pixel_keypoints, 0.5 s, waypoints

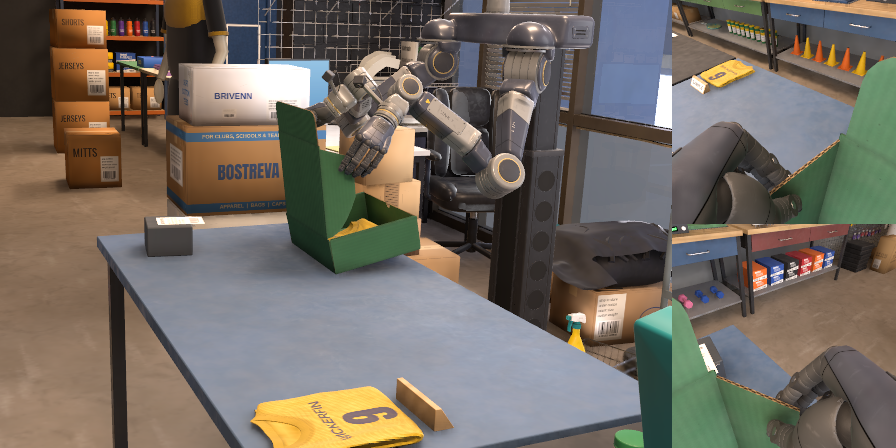R -111 -201 2244, -36 91 -22, -81 -19 55, 0, tips 16 39 124, 21 52 125, 4 53 125, -12 52 121, -28 51 109. L 21 -129 1959, -57 79 22, 9 -20 97, 0, tips 16 -40 124, 20 -54 127, 4 -52 124, -12 -51 120, -27 -49 109. Base. Camera 1385, 3 -97 -23

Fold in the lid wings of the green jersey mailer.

R473323499460385499453383499t501514495i500493497m500496498r500498499l500500500 L537350502507413502506415502t498485494i499515495m500501500r501500500l500499500 B500500500
